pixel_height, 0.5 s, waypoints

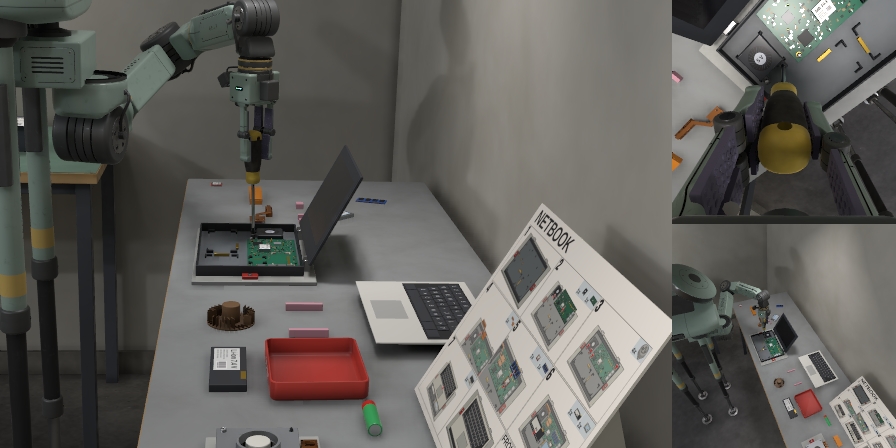R -139 406 1896, 0 100 0, -61 0 -79, 31. Base. Camera 592, 1 28 96, 100 -4 0

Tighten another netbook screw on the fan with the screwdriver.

R254151183500621500491 B500500500
